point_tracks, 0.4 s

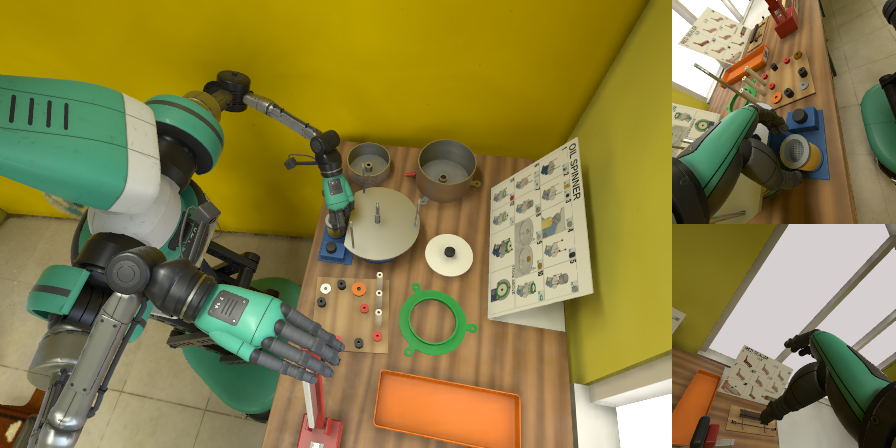R -46 154 561, 53 58 62, 76 1 -65, 96, tips 15 -12 123, 21 106 124, 4 106 125, -13 107 122, -28 104 102. L -3 -24 1214, 7 49 87, -25 -83 49, 65, tips 15 -7 124, 24 -86 125, 6 -87 125, -10 -40 66, -21 -39 60. Base. Camera 1129, -8 -50 -86
0: (239.5, 297.0, 0.487)
1: (271.1, 332.1, 0.599)
2: (333.2, 348.4, 0.524)
3: (0.015, -0.012, 0.123)
4: (0.021, 0.106, 0.124)
5: (0.004, 0.106, 0.125)
6: (-0.013, 0.107, 0.122)
7: (-0.028, 0.104, 0.102)
10: (330.6, 191.0, 1.110)
11: (330.5, 202.5, 1.235)
12: (337.7, 226.9, 1.193)
13: (0.015, -0.007, 0.124)
14: (0.024, -0.086, 0.125)
15: (0.006, -0.087, 0.125)
16: (-0.010, -0.040, 0.066)
17: (-0.021, -0.039, 0.060)
base: (0.000, 0.000, 0.000)

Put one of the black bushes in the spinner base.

0: (238.3, 297.8, 0.486)
1: (270.3, 332.7, 0.599)
2: (332.3, 349.1, 0.523)
10: (329.8, 192.0, 1.107)
11: (329.8, 203.4, 1.232)
12: (337.0, 228.0, 1.190)
14: (0.024, -0.087, 0.125)
base: (0.000, 0.004, 0.000)
